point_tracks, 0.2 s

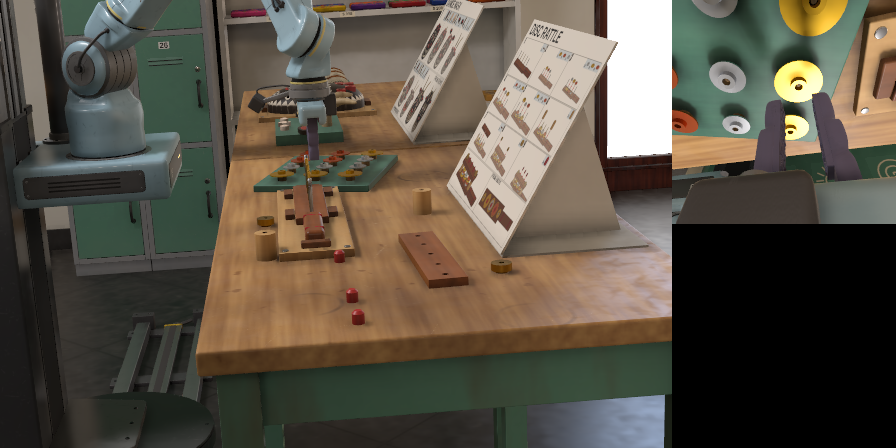R -38 -126 1905, 6 97 24, 7 24 -97, 21. Base. Camera 405, -6 -97 -25
0: (307.7, 78.6, 1.876)
1: (311.8, 147.1, 1.925)
2: (313.0, 151.2, 1.885)
base: (0.000, 0.000, 0.000)

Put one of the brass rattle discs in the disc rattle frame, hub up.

0: (308.2, 87.7, 1.878)
1: (312.2, 155.9, 1.927)
2: (313.4, 160.3, 1.887)
